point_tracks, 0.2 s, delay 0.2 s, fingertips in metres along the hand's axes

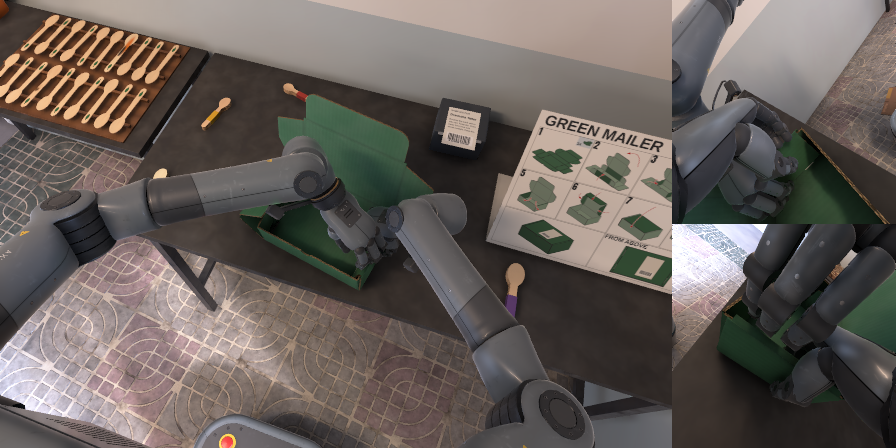R 85 49 937, 4 49 87, -86 -42 28, 25, tips 17 26 124, 25 67 124, 6 67 125, -14 66 121. L 35 57 851, 11 48 87, -75 -54 39, 24, tips 17 -27 124, 25 -67 125, 6 -67 125, -14 -68 121. Base. Camera 1659, 0 -47 -88
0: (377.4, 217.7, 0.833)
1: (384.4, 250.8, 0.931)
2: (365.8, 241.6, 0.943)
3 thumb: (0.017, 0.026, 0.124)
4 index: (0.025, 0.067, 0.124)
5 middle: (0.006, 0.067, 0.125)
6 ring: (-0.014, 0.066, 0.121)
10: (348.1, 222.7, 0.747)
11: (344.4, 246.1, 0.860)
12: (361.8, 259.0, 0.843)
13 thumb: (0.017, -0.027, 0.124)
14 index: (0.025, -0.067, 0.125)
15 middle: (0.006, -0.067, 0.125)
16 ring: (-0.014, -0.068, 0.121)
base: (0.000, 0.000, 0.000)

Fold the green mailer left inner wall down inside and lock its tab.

0: (380.7, 220.1, 0.834)
1: (381.4, 249.9, 0.936)
2: (373.1, 245.8, 0.941)
3 thumb: (0.021, 0.063, 0.108)
4 index: (0.023, 0.045, 0.117)
5 middle: (0.006, 0.054, 0.121)
6 ring: (-0.014, 0.057, 0.119)
10: (348.2, 222.6, 0.747)
11: (344.5, 246.0, 0.860)
12: (362.0, 258.9, 0.843)
14 index: (0.025, -0.068, 0.125)
15 middle: (0.006, -0.066, 0.125)
16 ring: (-0.015, -0.068, 0.121)
